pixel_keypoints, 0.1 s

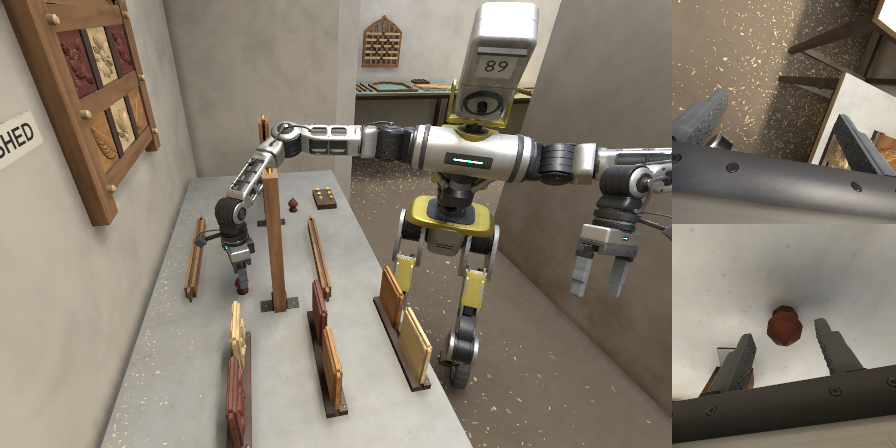R -266 146 965, -3 85 52, -46 -47 75, 62. L 500 126 664, -16 98 13, -90 -9 -43, 110. Base. Camera 695, 3 -85 -53

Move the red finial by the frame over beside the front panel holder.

R400536516409601515402575514 B500500500
